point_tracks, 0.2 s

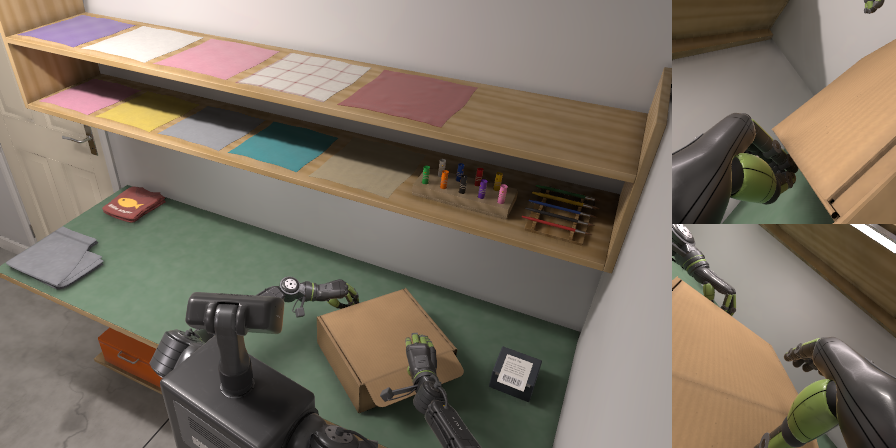R 213 378 1580, 7 31 95, -9 -95 31, 96, tips 16 -13 123, 21 105 124, 4 106 125, -12 107 122, -28 103 103. L 58 271 1852, 65 60 47, -76 57 32, 0, tips 13 -40 124, 22 -49 125, 4 -49 125, -12 -51 122, -28 -53 109. Base. Camera 1384, 0 -82 -58
0: (414.9, 356.2, 1.466)
1: (414.9, 381.5, 1.562)
2: (409.5, 338.7, 1.598)
3: (0.016, -0.013, 0.123)
4: (0.021, 0.105, 0.124)
5: (0.004, 0.106, 0.125)
6: (-0.012, 0.107, 0.122)
7: (-0.028, 0.103, 0.103)
10: (328.6, 286.7, 1.795)
11: (350.5, 308.4, 1.855)
12: (355.3, 305.2, 1.848)
13: (0.013, -0.040, 0.124)
14: (0.022, -0.049, 0.125)
15: (0.004, -0.049, 0.125)
16: (-0.012, -0.051, 0.122)
17: (-0.028, -0.053, 0.109)
base: (0.000, 0.000, 0.000)

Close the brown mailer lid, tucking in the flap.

0: (417.6, 359.2, 1.470)
1: (414.3, 383.6, 1.568)
2: (407.9, 340.9, 1.602)
3: (0.015, -0.013, 0.123)
7: (-0.028, 0.104, 0.102)
10: (328.7, 286.8, 1.795)
11: (350.6, 308.5, 1.855)
12: (355.4, 305.3, 1.848)
13: (0.014, -0.044, 0.122)
14: (0.022, -0.051, 0.125)
15: (0.004, -0.049, 0.124)
16: (-0.012, -0.052, 0.122)
17: (-0.028, -0.054, 0.109)
